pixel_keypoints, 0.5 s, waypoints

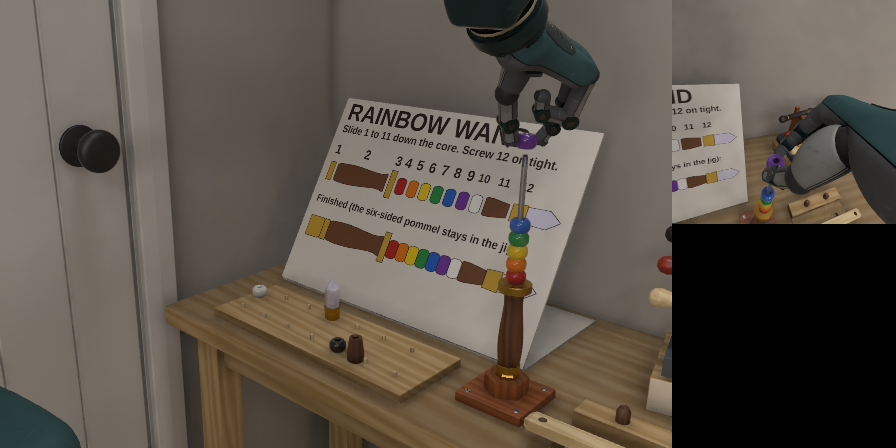R 188 -88 717, -7 67 74, 99 -4 13, 7, tips 16 31 125, 16 61 126, 7 44 68. Camera 434, 0 -95 -31

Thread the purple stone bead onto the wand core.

R727240508680394508700393507t501506499i501493498m500500499
